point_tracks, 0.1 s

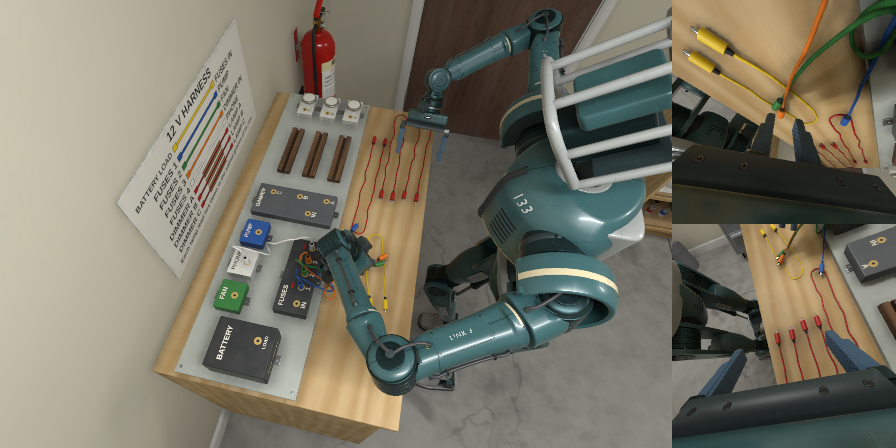R 247 -211 1158, -17 92 35, -96 -24 17, 110. L 87 91 1062, 44 21 88, -52 -74 43, 26. Base. Camera 1019, 1 -53 -85
0: (428.0, 111.2, 1.115)
1: (439.4, 156.9, 1.147)
2: (396.2, 147.6, 1.168)
10: (348.9, 249.8, 0.957)
11: (362.2, 249.8, 1.072)
12: (371.4, 262.7, 1.052)
base: (0.000, 0.000, 0.000)

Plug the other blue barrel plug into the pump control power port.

0: (428.0, 111.2, 1.115)
1: (439.4, 157.0, 1.147)
2: (396.3, 147.7, 1.168)
10: (350.1, 252.0, 0.968)
11: (363.8, 250.9, 1.082)
12: (373.3, 263.4, 1.062)
